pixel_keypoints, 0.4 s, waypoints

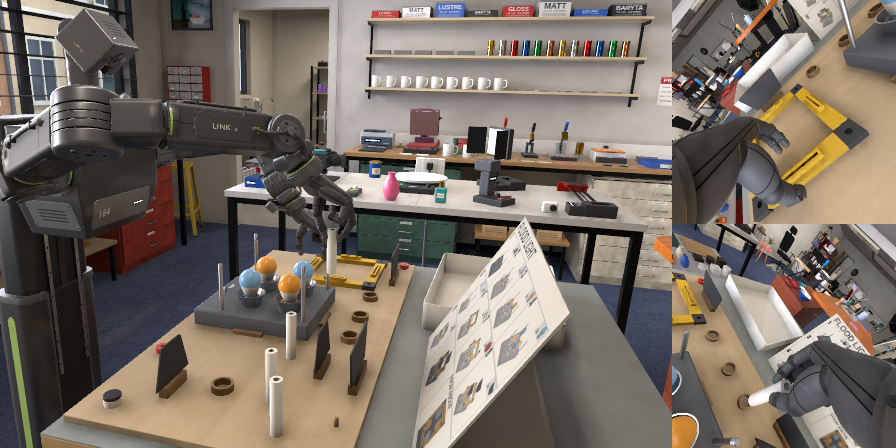R -7 18 931, -3 97 25, 99 -1 16, 10, tips 13 27 105, 20 48 105, 5 51 105, -8 36 48, -18 35 43. L -62 76 1334, -3 97 26, -97 -9 24, 50, tips 12 -8 104, 20 -70 105, 5 -70 105, -8 -34 56, -18 -32 50. Base. Camera 476, 3 -97 -26

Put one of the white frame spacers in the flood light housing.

R495393650488477646497477646t499509497i499497499m501496498r500501499l500500501 L476475501464539500487543501t500500500i500500500m500500500r500500499l500500500 B500500500
